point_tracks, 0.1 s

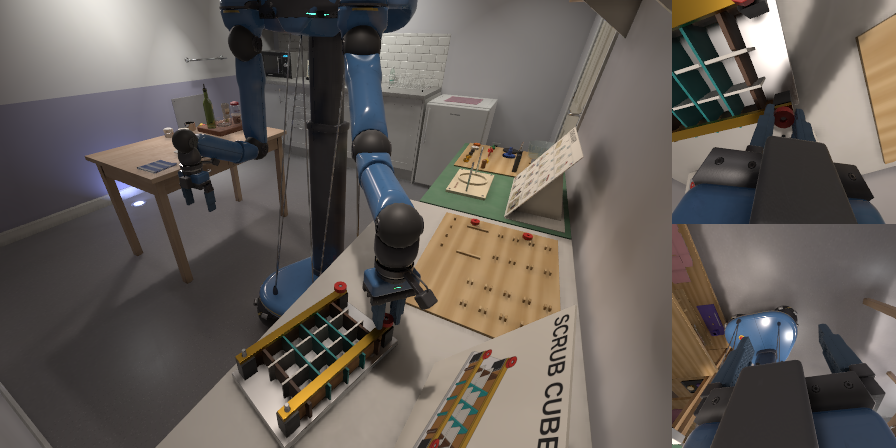R -477 -70 1089, -1 85 52, -90 -24 37, 94. L 102 192 629, -1 85 53, 95 -15 26, 28. Base. Camera 1400, 1 -85 -53
0: (192.0, 171.1, 1.026)
1: (212.0, 206.6, 1.068)
2: (188.1, 199.6, 1.110)
10: (391.5, 272.1, 0.565)
11: (396.0, 314.4, 0.635)
12: (374.5, 320.0, 0.623)
base: (0.000, 0.000, 0.000)

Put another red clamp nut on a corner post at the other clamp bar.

0: (192.0, 171.2, 1.026)
1: (211.9, 206.7, 1.068)
2: (188.1, 199.7, 1.110)
10: (391.3, 272.8, 0.566)
11: (399.1, 314.1, 0.637)
12: (370.9, 321.4, 0.621)
